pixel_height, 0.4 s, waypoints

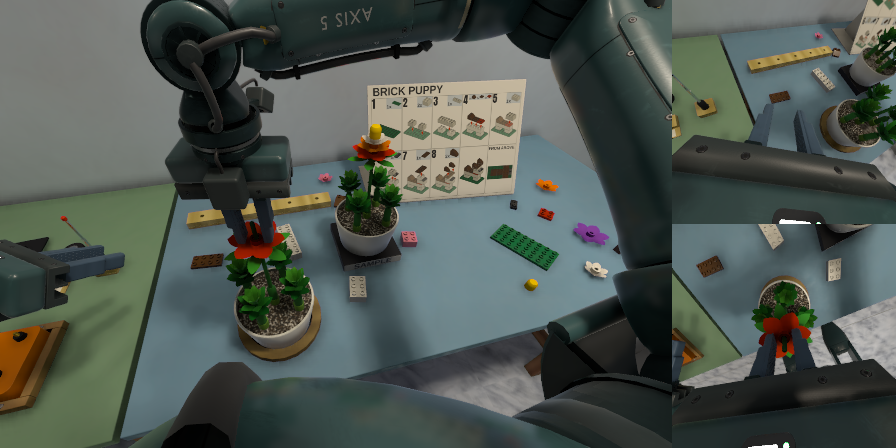R -104 261 246, 0 100 0, 100 0 3, 23. L -329 316 249, 28 61 74, 94 -1 -35, 30. Base. Head -19 45. Camera 497, 0 71 71, 100 0 0

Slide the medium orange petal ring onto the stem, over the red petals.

R270195263500500500507 L102256181 B500500500
